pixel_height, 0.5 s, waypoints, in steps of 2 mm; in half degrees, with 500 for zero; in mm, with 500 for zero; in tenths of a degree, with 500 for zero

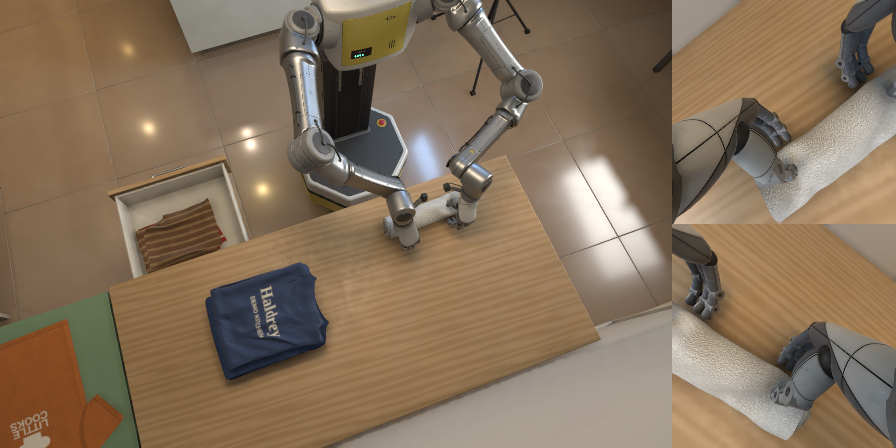R 247 1618 542, -6 91 42, 39 41 -83, 37, tips 14 23 134, 25 77 135, 6 76 135, -12 77 131. L 405 1619 607, -22 90 37, -22 -41 89, 38, tips 14 -22 134, 25 -76 135, 6 -76 135, -12 -77 131. Base. Camera 2459, 0 94 33, 100 0 0

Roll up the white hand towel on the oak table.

R405230421481501493508t499495500i500502500m500503500r500503500 L449213421481500493507t499503501i500498500m500497500r500497500 B500500500
